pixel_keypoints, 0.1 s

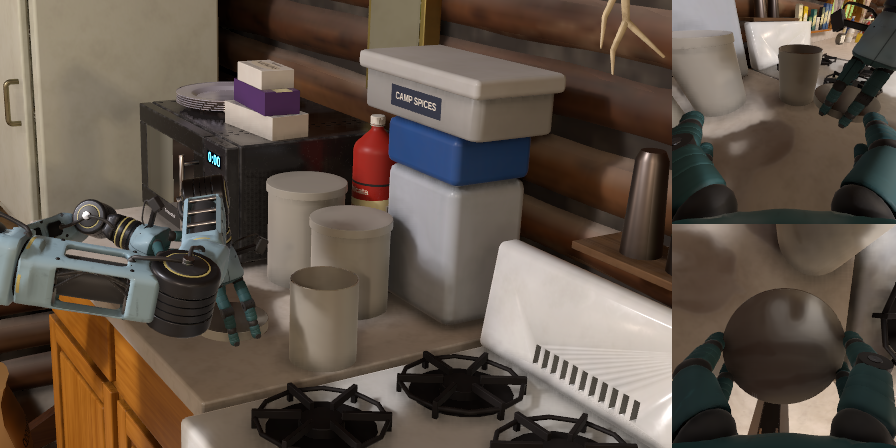R -179 159 1714, 12 91 39, 50 28 -82, 112, tips 19 -67 129, 19 68 130, -19 65 131, -19 -63 131. L -245 76 1856, 90 39 -21, -33 28 -90, 112, tips 19 84 120, 19 -85 119, -19 -85 119, -19 85 119. Camera 1676, 3 -95 -31

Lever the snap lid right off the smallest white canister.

R380583507376658505407700510t498537504i503432497m503441499r503553500 L307523500347579500380545500t500501499i500499500m500500500r500500500
